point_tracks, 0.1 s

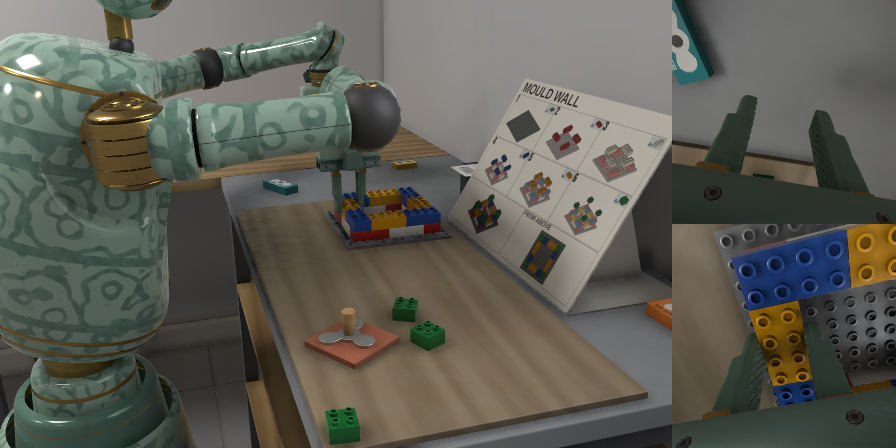R 25 -36 1285, 4 94 33, 97 -11 20, 30. L -17 -191 1549, 4 94 33, 97 -11 20, 41. Base. Camera 459, -3 -94 -34
0: (346.4, 140.5, 1.245)
1: (335.2, 205.0, 1.280)
2: (361.4, 202.2, 1.290)
10: (325.1, 84.3, 1.509)
11: (340.8, 136.9, 1.555)
12: (314.1, 139.3, 1.543)
base: (0.000, 0.000, 0.000)

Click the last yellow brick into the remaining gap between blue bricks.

0: (346.7, 141.9, 1.246)
1: (332.6, 206.6, 1.280)
2: (364.5, 203.2, 1.292)
10: (325.3, 84.5, 1.509)
11: (341.0, 137.1, 1.555)
12: (314.3, 139.5, 1.543)
